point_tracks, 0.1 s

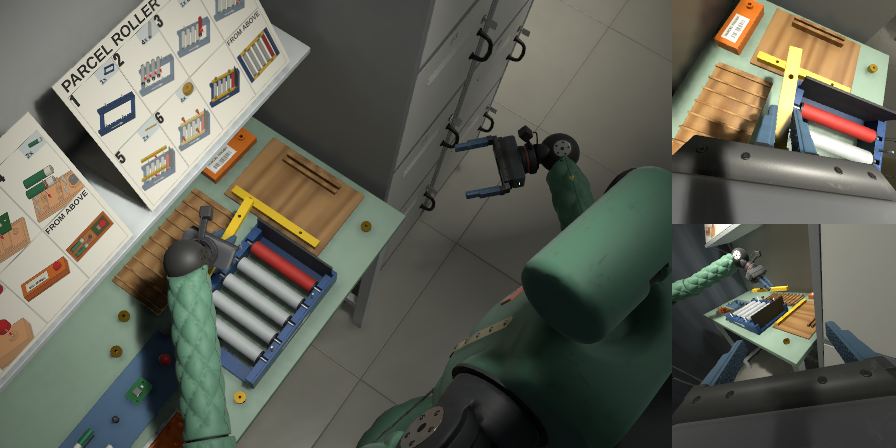R 289 -119 1779, -98 18 7, -14 -89 43, 110. L -242 30 1755, 24 -21 95, 90 41 -14, 19. Base. Camera 1742, 5 -42 -90
0: (518.3, 159.6, 1.771)
1: (470.8, 195.3, 1.751)
2: (458.8, 144.8, 1.807)
10: (203.3, 249.9, 1.642)
11: (232.8, 240.4, 1.753)
12: (217.3, 233.1, 1.758)
base: (0.000, 0.000, 0.000)

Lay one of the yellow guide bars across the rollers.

0: (518.2, 159.6, 1.771)
1: (470.7, 195.3, 1.751)
2: (458.7, 144.9, 1.807)
10: (192.4, 256.3, 1.639)
11: (222.7, 247.4, 1.749)
12: (215.3, 242.6, 1.752)
